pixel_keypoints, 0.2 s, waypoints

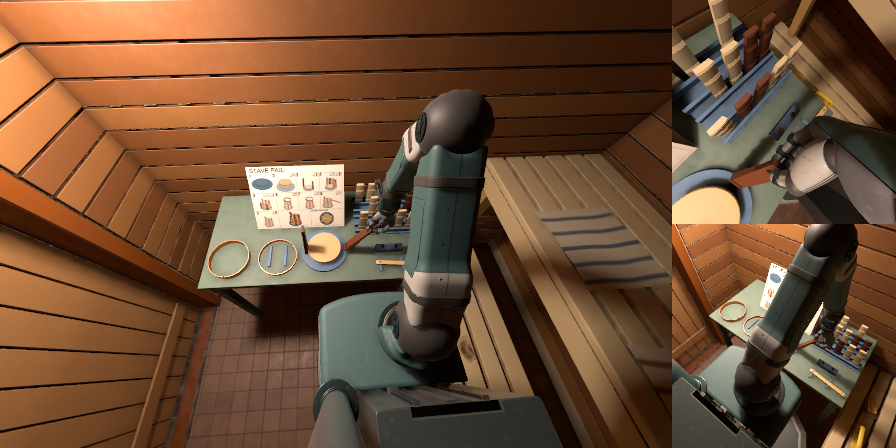R 140 17 883, -60 46 65, 80 35 49, 6, tips 15 36 124, 24 55 125, 6 57 124. Base. Head -4 58. Camera 1744, 0 -53 -85

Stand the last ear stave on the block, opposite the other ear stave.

R555483507531504509534507502t502511497i499494498m500495498 B500500500
